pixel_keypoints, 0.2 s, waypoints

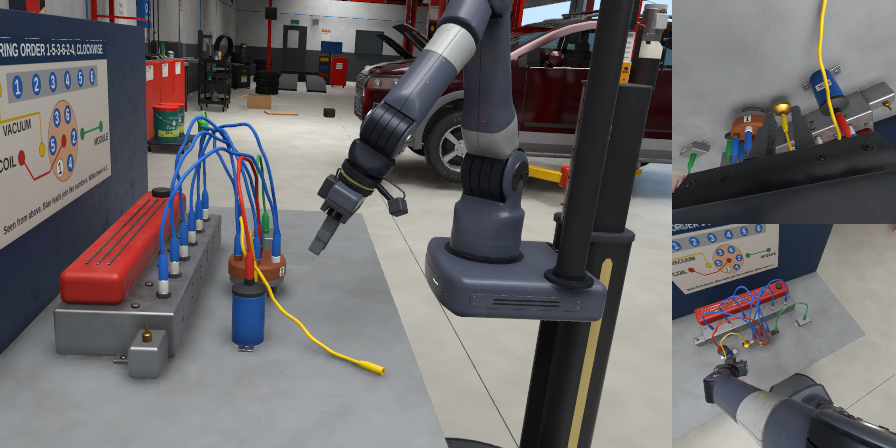R -28 34 1051, -48 81 34, -25 25 -94, 21. Base. Camera 1293, 6 -96 -27

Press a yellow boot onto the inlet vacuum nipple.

R520463466501554468492566468 B500500500
